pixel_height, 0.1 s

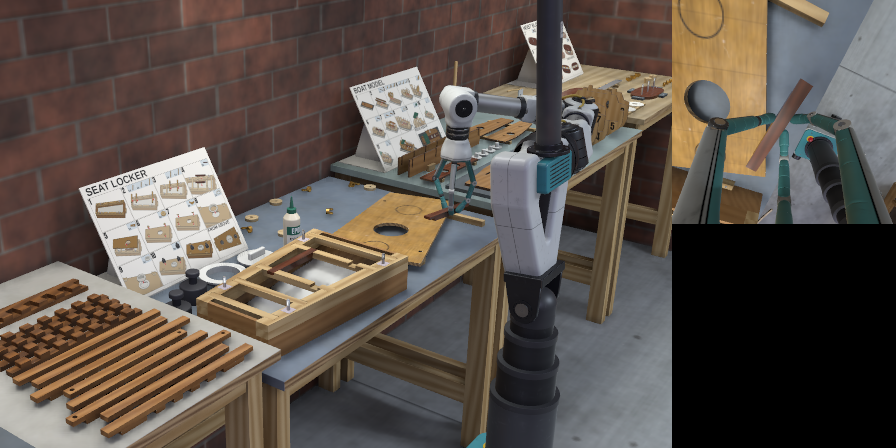R 326 860 2247, -1 100 0, 72 1 -69, 22, tips 0 -21 200, 14 9 199, -13 8 199. Base. Camera 971, 0 37 93, 100 -1 0

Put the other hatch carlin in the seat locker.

R433212125500497499485t500507498i500497500m502496499 B500500500
